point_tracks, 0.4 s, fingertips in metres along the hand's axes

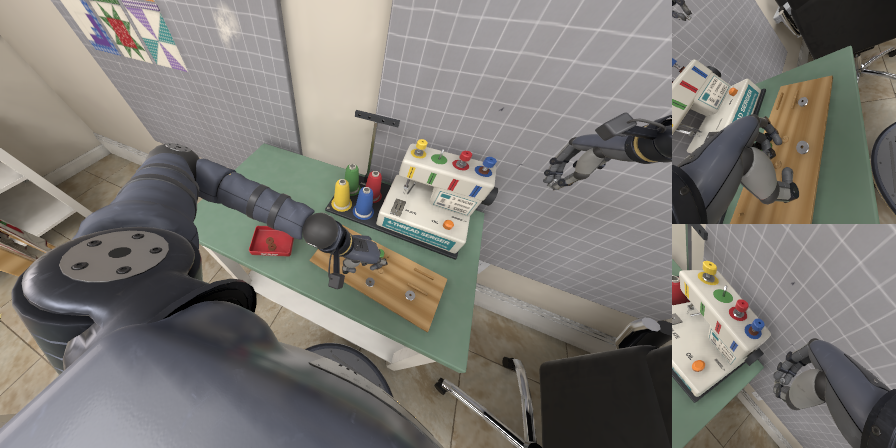R 477 -93 485, 0 59 81, 13 -80 58, 3, tips 15 37 124, 24 55 125, 6 55 125, -10 43 56, -22 42 51. L 72 127 615, -1 58 81, -99 11 -9, 23, tips 16 -21 106, 17 -73 107, 6 -44 74, -10 -40 66, -22 -39 60. Base. Head 32 54. Camera 627, 0 -58 -81
0: (610.2, 128.6, 0.388)
1: (557.4, 183.7, 0.478)
2: (552.7, 176.4, 0.492)
3 thumb: (0.015, 0.037, 0.124)
4 index: (0.024, 0.055, 0.125)
5 middle: (0.006, 0.055, 0.125)
6 ring: (-0.010, 0.043, 0.056)
7 little: (-0.022, 0.042, 0.051)
10: (366.6, 247.8, 0.518)
11: (353.7, 270.4, 0.614)
12: (368.9, 268.3, 0.617)
13 thumb: (0.016, -0.021, 0.106)
14 index: (0.017, -0.073, 0.107)
15 middle: (0.006, -0.044, 0.074)
16 ring: (-0.010, -0.040, 0.066)
17 little: (-0.022, -0.039, 0.060)
base: (0.000, 0.000, 0.000)
head: (0.550, 0.951)

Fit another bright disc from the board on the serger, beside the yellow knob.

0: (610.3, 128.7, 0.388)
1: (557.1, 183.3, 0.479)
2: (553.1, 176.9, 0.491)
3 thumb: (0.015, 0.045, 0.121)
4 index: (0.023, 0.052, 0.124)
5 middle: (0.006, 0.050, 0.122)
6 ring: (-0.011, 0.042, 0.057)
10: (375.6, 259.4, 0.542)
11: (361.8, 279.4, 0.638)
12: (376.6, 277.3, 0.641)
17 little: (-0.021, -0.039, 0.059)
head: (0.548, 0.950)
